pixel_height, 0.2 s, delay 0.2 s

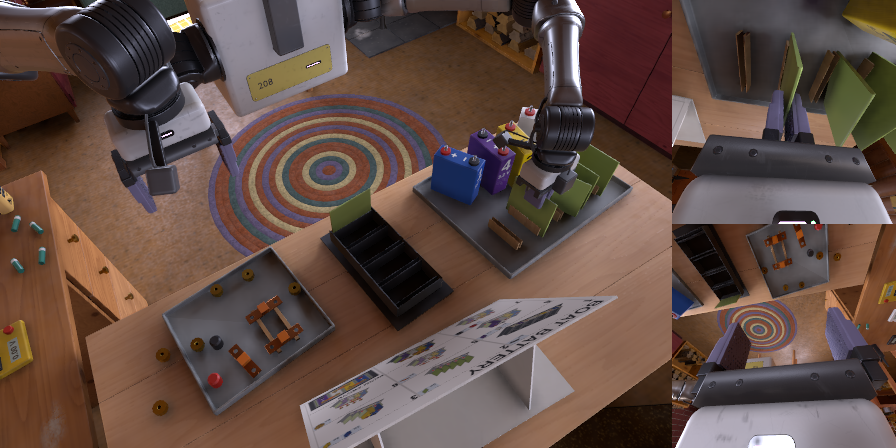R -215 373 371, 0 100 0, -88 0 -48, 94. L 330 703 579, 0 100 0, 83 0 56, 7. Base. Camera 799, -8 79 61, 100 10 0

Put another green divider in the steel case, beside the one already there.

L536195099500500500494 B500500500
